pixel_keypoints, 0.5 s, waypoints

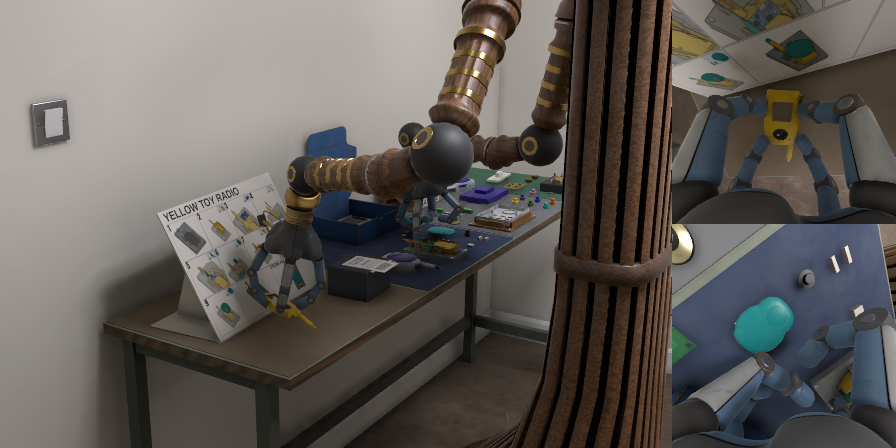R 278 27 2620, 21 97 12, -38 19 -90, 87, tips 0 35 122, 35 0 132, 0 141 160, -34 0 132. L -114 163 1989, -19 94 28, 0 -29 96, 64, tips 0 40 178, 44 -2 178, 3 -44 178, -39 1 178. Base. Camera 783, -1 -96 -28

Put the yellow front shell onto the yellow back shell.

R587452500600507501590518498t500500500i500500500m500501499r500500500 L483498530476564527459573540t501487495i478509491m495521492r514488494 B500500500
